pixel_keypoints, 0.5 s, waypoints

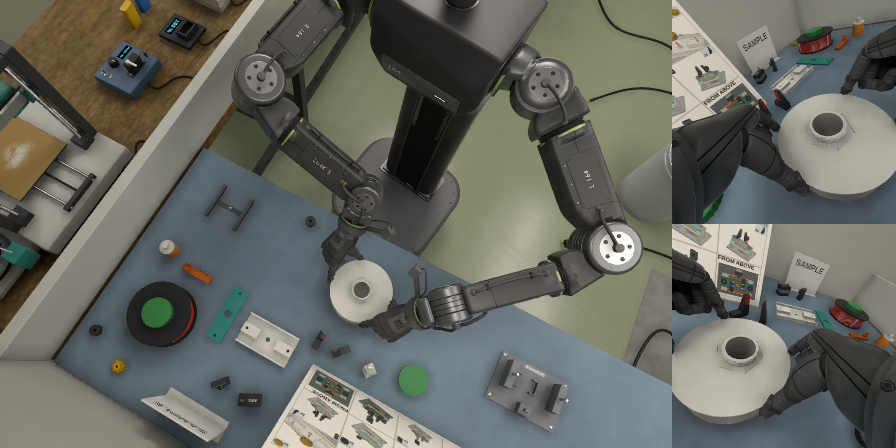R 22 102 1000, 19 56 80, -81 55 -19, 52, tips 10 -3 105, 11 84 105, 5 38 54, -9 35 48, -18 34 44. L 90 196 970, -19 2 98, 82 -54 17, 52, tips 11 4 105, 11 -83 105, 5 -38 54, -8 -35 49, -18 -35 44. Base. Camera 1027, 1 -31 -95

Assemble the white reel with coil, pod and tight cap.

R492509492517538493489567492t501494499i501504499m500499505r501498503l501498503 L564661478560626481532659480t501506499i501495498m500501504r500500501l500502502 B500500500
